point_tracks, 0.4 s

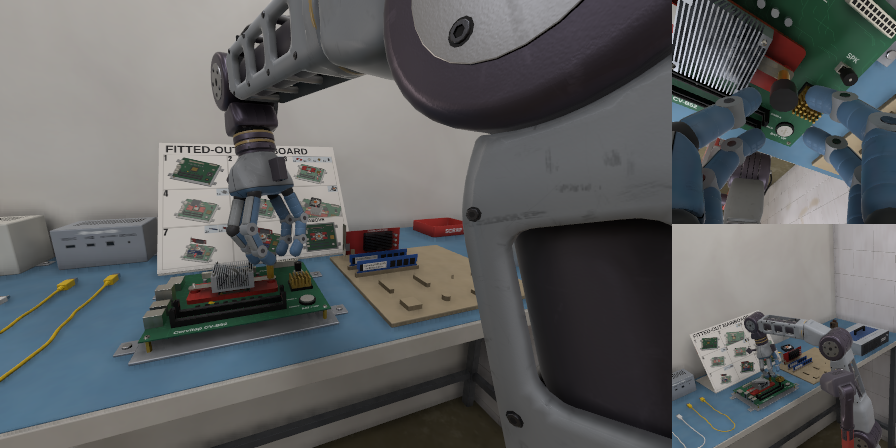R -95 42 411, 16 98 9, 62 -17 76, 32, tips 19 -24 146, 18 24 147, -18 23 147, -18 -24 146. Base. Head -19 12. Camera 214, 0 -98 -22
0: (259.6, 173.2, 0.400)
1: (260.0, 254.6, 0.391)
2: (286.8, 246.2, 0.430)
3: (0.019, -0.024, 0.146)
4: (0.018, 0.024, 0.147)
5: (-0.018, 0.023, 0.147)
6: (-0.018, -0.024, 0.146)
base: (0.000, 0.000, 0.000)
head: (-0.329, 0.217)

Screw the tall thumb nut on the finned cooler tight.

0: (257.6, 175.5, 0.395)
1: (275.1, 255.4, 0.396)
2: (281.1, 244.9, 0.447)
3: (0.019, -0.025, 0.147)
5: (-0.018, 0.024, 0.147)
head: (-0.329, 0.218)
